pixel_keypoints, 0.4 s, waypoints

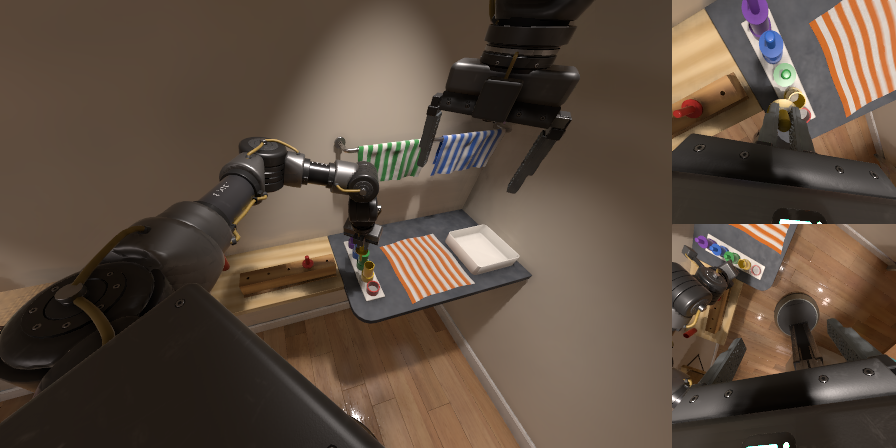R 183 -78 315, 0 72 69, 82 39 -41, 110. L 91 72 763, 10 55 83, 91 28 -29, 15. Base. Head 35 44. Camera 779, 0 -72 -69

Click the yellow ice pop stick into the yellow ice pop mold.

R674262502 L536516533537542532532540526
